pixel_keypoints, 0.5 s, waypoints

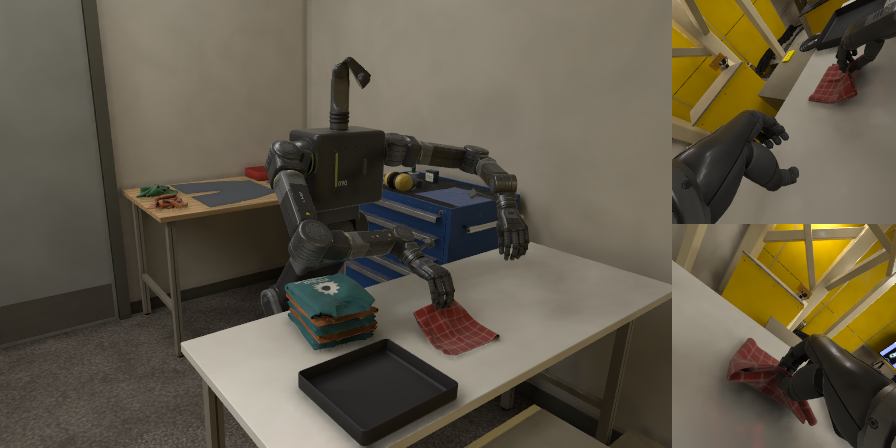R 300 220 1398, 22 97 -5, 55 -17 -82, 0, tips 16 45 122, 21 60 126, 4 57 125, -13 52 122, -28 54 109. L 515 89 1533, -1 98 21, -2 -21 98, 45, tips 15 -17 124, 21 -76 125, 4 -77 125, -12 -77 121, -28 -80 109. Base. Camera 1482, 2 -96 -29

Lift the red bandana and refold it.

R615516436627583428633582428t501513494i499486495m500495498r500500500l500500500 L670484500t500500500i500500500m500500500r500501500l500500500 B500500500
